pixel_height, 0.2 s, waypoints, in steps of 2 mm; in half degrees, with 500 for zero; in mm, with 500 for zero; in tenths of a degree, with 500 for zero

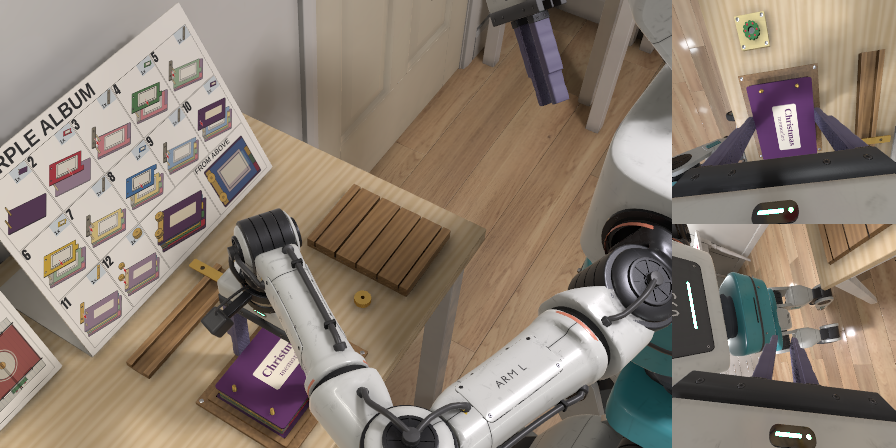R 313 913 988, 32 71 -63, -32 71 63, 24. L -73 1051 620, 0 100 -1, -84 1 55, 109. Base. Camera 1915, 0 77 63, 100 0 0

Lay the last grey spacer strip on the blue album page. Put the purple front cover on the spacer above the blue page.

R551094501500500500518 L277365432500500500515 B500500500
